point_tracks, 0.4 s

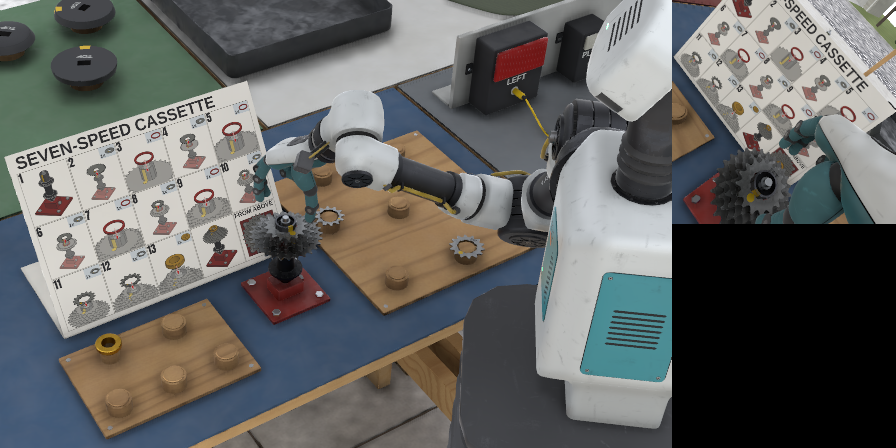R -78 -33 1745, -7 77 64, -82 -41 40, 75, tips 15 2 124, 23 92 126, 7 92 125, -10 40 66, -21 39 60. Base. Camera 1296, 3 -76 -65
0: (288.4, 139.2, 1.669)
1: (309.9, 214.4, 1.726)
2: (260.9, 190.0, 1.764)
3: (0.015, 0.002, 0.124)
4: (0.023, 0.092, 0.126)
5: (0.007, 0.092, 0.125)
6: (-0.010, 0.040, 0.066)
7: (-0.021, 0.039, 0.060)
base: (0.000, 0.000, 0.000)

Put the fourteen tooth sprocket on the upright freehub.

0: (290.5, 138.3, 1.670)
1: (311.8, 213.5, 1.727)
2: (262.7, 189.1, 1.765)
base: (0.013, 0.020, -0.050)
